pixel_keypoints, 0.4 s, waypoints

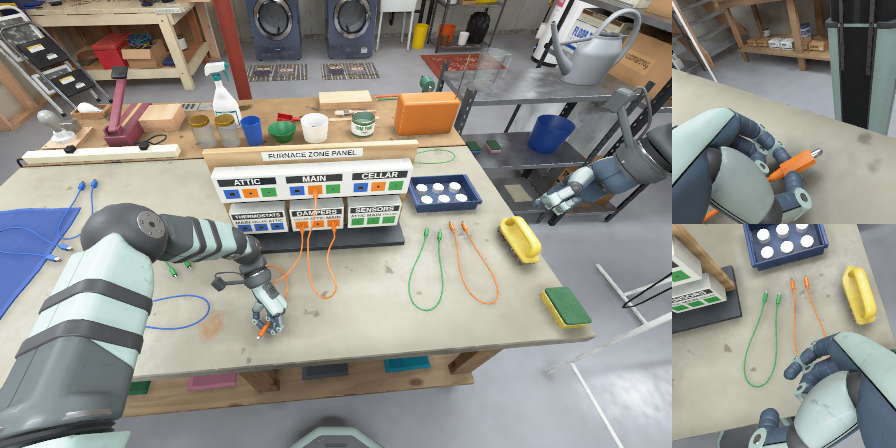R 334 -31 467, -79 53 30, 38 4 92, 20, tips 13 17 91, 14 62 92, 5 37 62, -8 34 55. L -167 255 671, -23 93 30, -91 -31 26, 3, tips 15 -27 90, 16 -48 92, 6 -38 53, -8 -35 47. Base. Head 0 49. Camera 678, 0 -66 -75

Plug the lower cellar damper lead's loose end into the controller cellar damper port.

R776407500702469495695473505t500500500i500500500m501500500r500500500 L437589487426652486432656489t500496499i501505498m500500500r500500500 B500500500 E500500
